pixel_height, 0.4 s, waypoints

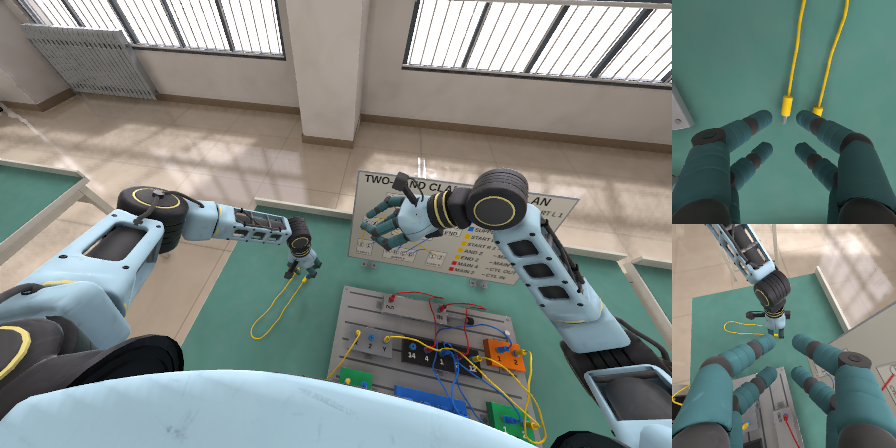R 81 386 278, -64 71 30, 43 0 90, 15, tips 19 -15 131, 19 15 131, -19 15 131, -19 -15 131. L -106 721 332, 0 100 -2, -92 1 39, 22, tips 19 19 131, 19 -19 131, -19 -19 131, -19 19 131. Base. Camera 780, 0 81 59, 100 0 0

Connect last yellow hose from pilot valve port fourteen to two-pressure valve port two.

R374225394500500500501t500500500i500501500m500501500r500499500 L308267038502514499499t500500500i500500500m500499500r500500500 B500500500
